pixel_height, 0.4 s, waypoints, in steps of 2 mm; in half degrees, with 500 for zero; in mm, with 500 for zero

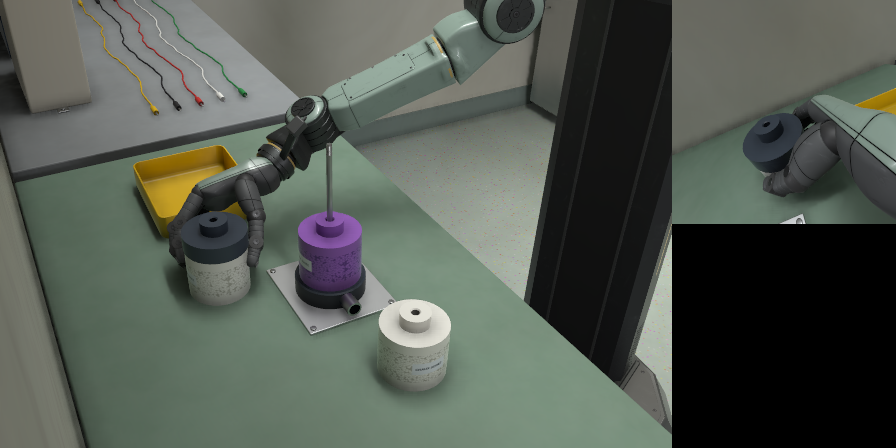R -176 640 866, -6 57 -82, -100 0 7, 82, tips 19 4 149, 27 104 150, 5 106 150, -16 101 145. Camera 1516, 0 56 83, 100 0 0

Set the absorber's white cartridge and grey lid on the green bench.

R218243441500500500511t500494500i500510500m500508500r500510500
